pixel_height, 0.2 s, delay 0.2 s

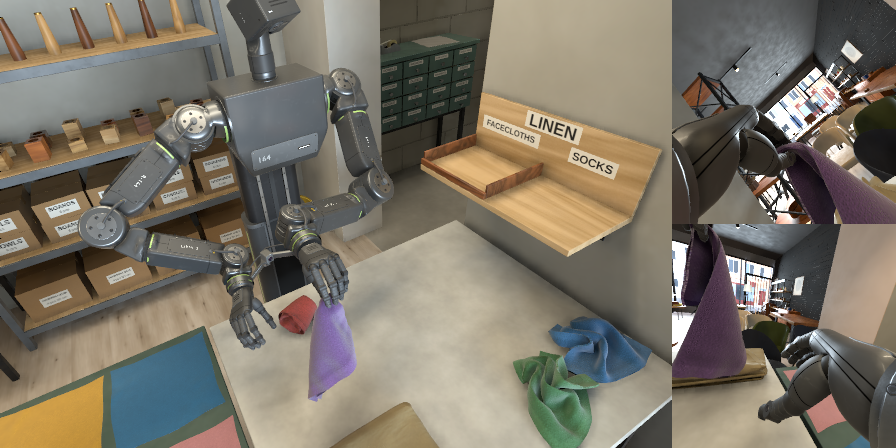R -213 719 595, 56 72 -42, -18 -39 -90, 65, tips 12 0 104, 18 78 106, 3 78 105, -10 79 102, -23 78 91. L -56 542 515, 33 67 -66, -30 74 60, 3, tips 13 -34 103, 17 -49 105, 4 -51 106, -11 -44 102, -23 -45 91. Base. Camera 907, -4 58 81, 100 8 0

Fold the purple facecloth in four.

R278328187503524475500t500501500i500500500m500500500r500499500l499502499 L327300365500500500497t502491497i500507498m500505498r500500500 B500500500
